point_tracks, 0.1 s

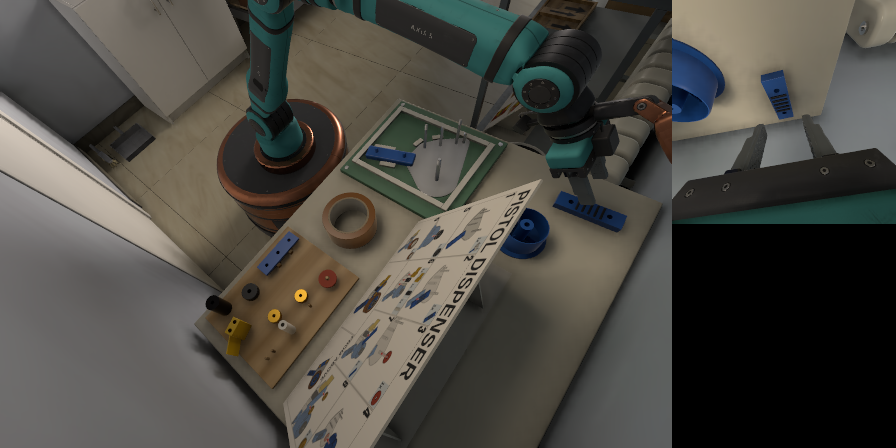R 441 -67 551, 61 64 47, 58 -76 28, 50. Camera 605, -19 -46 -87
0: (573.5, 130.0, 0.495)
1: (584.4, 199.4, 0.541)
2: (599.2, 169.5, 0.561)

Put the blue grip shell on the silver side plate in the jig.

0: (572.7, 134.9, 0.502)
1: (583.8, 203.0, 0.548)
2: (598.4, 173.4, 0.567)
